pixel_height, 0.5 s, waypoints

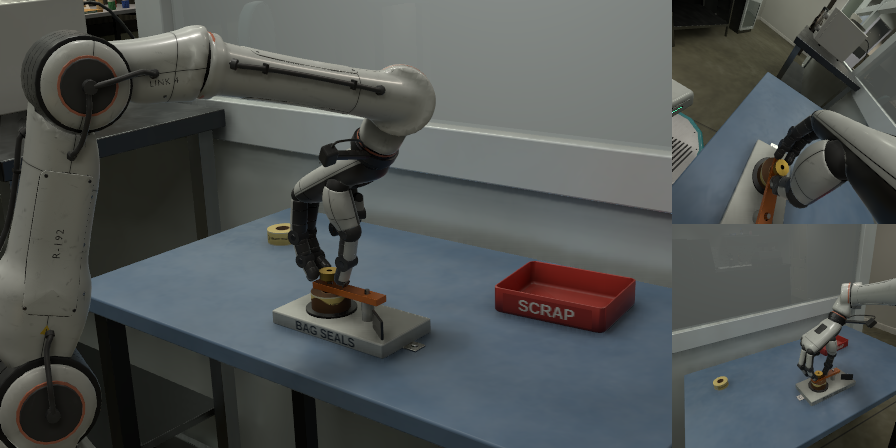R -34 484 1308, 0 100 -1, -66 1 75, 28, tips 21 42 176, 34 90 178, 9 92 177, -14 61 80, -31 59 72. Base. Camera 569, -2 30 95, 100 5 0

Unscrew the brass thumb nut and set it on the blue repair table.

R328267086501596498507t500497500i500504500m500503501r500499511l501498510 B500500500
